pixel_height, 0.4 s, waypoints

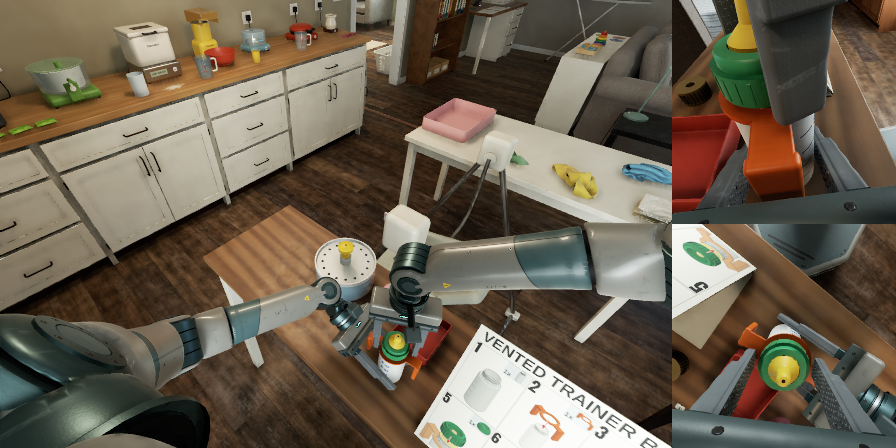R 131 673 341, 1 100 0, -97 1 24, 72. L 146 789 330, 68 53 -50, -59 0 -80, 61. Base. Camera 809, 0 68 74, 100 0 0

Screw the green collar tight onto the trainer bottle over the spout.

R395344136500523500485 L396371020500500500488 B500500500
